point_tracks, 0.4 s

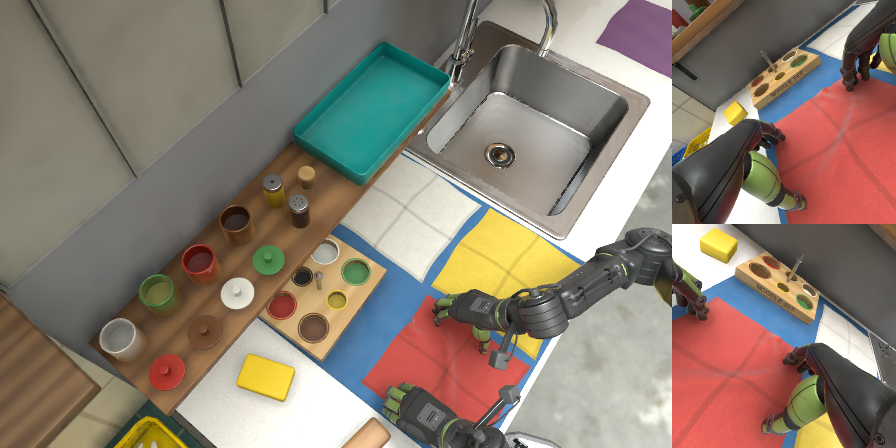R 250 220 1033, 2 59 81, -78 -50 38, 90, tips 15 -3 125, 21 97 125, 4 106 125, -13 97 122, -27 96 106. L 157 347 962, 2 40 92, 78 57 -27, 85, tips 15 3 125, 21 -97 125, 4 -97 125, -13 -98 122, -27 -96 106. Base. Camera 1038, 0 -48 -88
0: (471.7, 305.5, 0.936)
1: (484.3, 349.4, 1.012)
2: (436.5, 317.5, 1.054)
3: (0.015, -0.003, 0.125)
4: (0.021, 0.097, 0.125)
5: (0.004, 0.106, 0.125)
6: (-0.013, 0.097, 0.122)
7: (-0.027, 0.096, 0.106)
10: (428.3, 404.0, 0.852)
11: (442.6, 428.2, 0.947)
12: (396.4, 390.7, 0.976)
13: (0.015, 0.003, 0.125)
14: (0.021, -0.097, 0.125)
15: (0.004, -0.097, 0.125)
16: (-0.013, -0.098, 0.122)
17: (-0.027, -0.096, 0.106)
base: (0.000, 0.000, 0.000)

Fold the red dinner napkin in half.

0: (484.8, 310.5, 0.927)
1: (490.3, 351.4, 1.011)
2: (444.6, 319.1, 1.044)
3: (0.015, -0.002, 0.125)
5: (0.004, 0.098, 0.126)
6: (-0.012, 0.098, 0.122)
7: (-0.028, 0.098, 0.106)
10: (428.7, 404.4, 0.851)
11: (443.1, 428.6, 0.947)
12: (396.7, 391.0, 0.975)
17: (-0.028, -0.098, 0.106)
